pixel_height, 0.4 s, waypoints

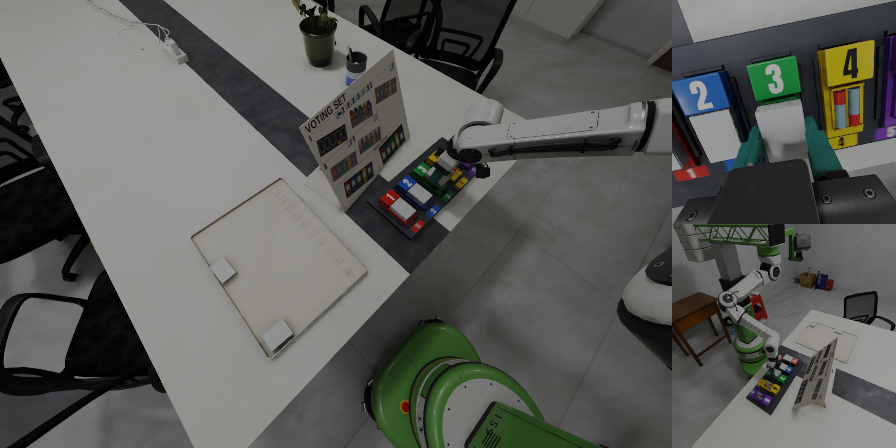R 329 585 444, 1 99 10, 74 -8 67, 45. Base. Head -42 65. Camera 657, 0 91 42, 100 0 0

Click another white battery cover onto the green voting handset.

R436176060500500500488 B500500500 E500499
